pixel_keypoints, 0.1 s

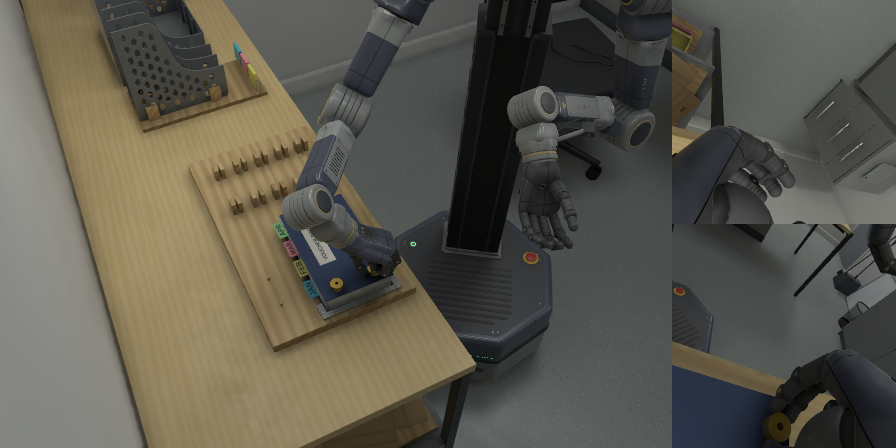R 72 84 1254, 3 66 75, 99 -11 5, 21, tips 15 29 124, 23 66 125, 6 65 126, -10 40 66, -21 39 59. L 401 17 1115, 16 73 -67, 3 -68 -73, 30, tips 15 -24 124, 21 -69 126, 4 -69 125, -13 -70 122, -28 -72 109. Base. Camera 1843, -3 -66 -75

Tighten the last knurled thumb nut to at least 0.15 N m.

R536502500529564501541561500t501509498i500496499m500496498r500500497l500500497 L703441500733496498724528502t500500500i500500500m500500500r500500500l500500500 B500500500
